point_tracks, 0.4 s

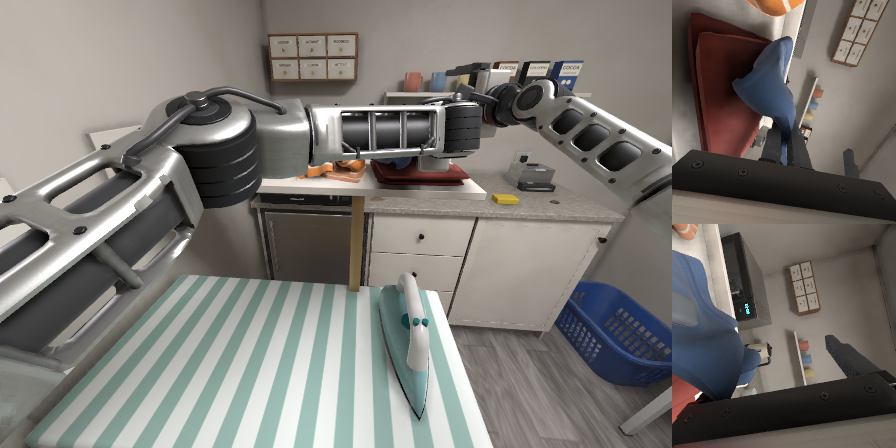R 246 -263 553, -30 -42 86, -1 -90 -44, 110. L 184 -173 525, 15 -25 96, 1 -97 -26, 9. Base. Head 14 29. Camera 1384, 0 -88 -48
0: (492.1, 104.5, 0.450)
1: (441.5, 134.8, 0.581)
2: (452.5, 69.4, 0.524)
10: (436.7, 135.8, 0.410)
11: (423.9, 133.0, 0.521)
12: (422.5, 147.7, 0.529)
base: (0.000, 0.000, 0.000)
head: (0.248, 0.498)

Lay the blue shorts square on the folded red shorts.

0: (490.0, 118.1, 0.463)
1: (442.8, 145.5, 0.596)
2: (453.0, 83.1, 0.540)
10: (437.7, 146.0, 0.410)
11: (424.6, 142.0, 0.521)
12: (423.4, 154.5, 0.527)
head: (0.249, 0.497)
